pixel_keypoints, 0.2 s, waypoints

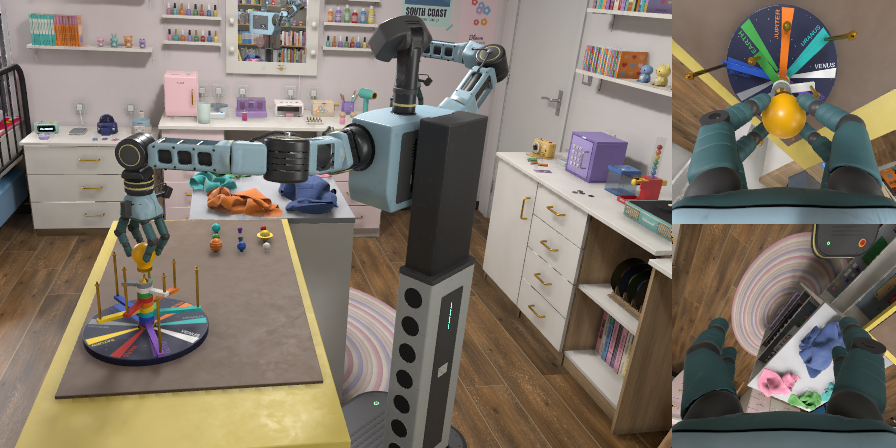R 245 -394 2169, -5 93 36, -67 23 -70, 112, tips 19 -66 131, 19 66 131, -19 66 131, -19 -66 131. L -415 57 1340, -5 93 37, 88 21 -43, 25, tips 19 20 130, 19 -21 130, -19 -23 131, -19 24 131. Base. Camera 766, 5 -93 -36

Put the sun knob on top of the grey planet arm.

R572279500580328500557334500i500500500m500500500 L304464503313543505303538501t500490497i500516494m500520493r500481494 B500500500
